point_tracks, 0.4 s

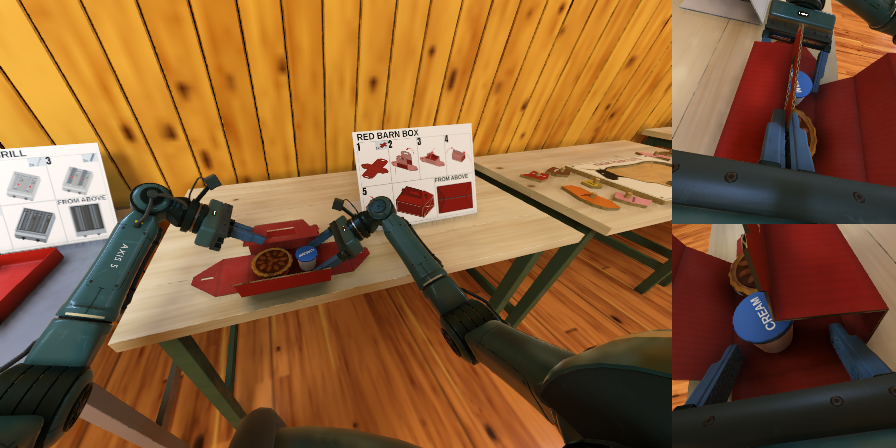R -53 86 607, -81 57 17, -23 -57 79, 90. L -179 32 536, 80 34 50, 24 59 -77, 2. Base. Camera 1263, 0 -81 -59
0: (352.3, 230.3, 0.586)
1: (318.6, 271.0, 0.563)
2: (311.9, 242.5, 0.650)
10: (202.3, 218.7, 0.475)
11: (258.2, 239.6, 0.527)
12: (258.3, 233.7, 0.544)
base: (0.000, 0.000, 0.000)

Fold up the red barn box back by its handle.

0: (368.5, 219.3, 0.573)
1: (335.0, 261.2, 0.551)
2: (325.6, 232.4, 0.639)
10: (203.9, 220.2, 0.479)
11: (259.2, 240.9, 0.531)
12: (259.3, 235.5, 0.546)
